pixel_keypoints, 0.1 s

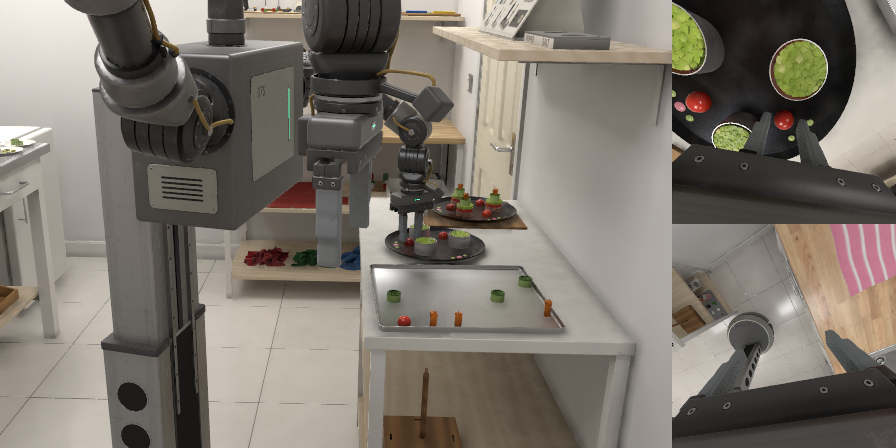R 9 9 693, -2 95 30, -25 29 -92, 110. L 200 31 1903, -1 95 31, -86 15 -49, 36. Base. Camera 1521, 2 -95 -30

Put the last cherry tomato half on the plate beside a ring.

R510329500 L575433492563501491582496493 B500500500
